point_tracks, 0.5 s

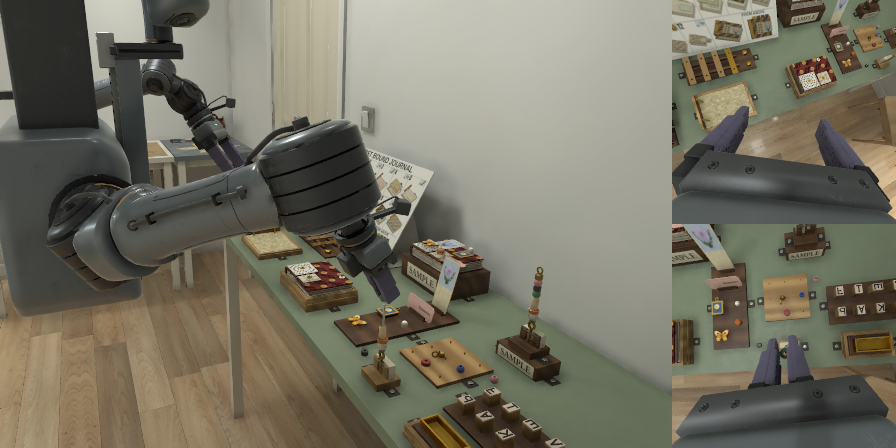R 88 117 932, 41 76 51, 50 28 -82, 15. L -264 -151 1380, 56 81 17, -9 26 -96, 94. Base. Camera 572, 2 -95 -31
0: (359.0, 238.8, 0.871)
1: (380.1, 286.3, 0.946)
2: (391.6, 293.9, 0.918)
10: (204.3, 125.2, 1.360)
11: (226.0, 168.0, 1.325)
12: (238.2, 161.1, 1.435)
base: (0.000, 0.000, 0.000)

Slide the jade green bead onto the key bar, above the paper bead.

0: (359.3, 241.2, 0.873)
1: (380.8, 288.8, 0.947)
2: (391.1, 295.7, 0.921)
10: (204.3, 125.2, 1.360)
11: (226.0, 168.0, 1.325)
12: (238.2, 161.1, 1.434)
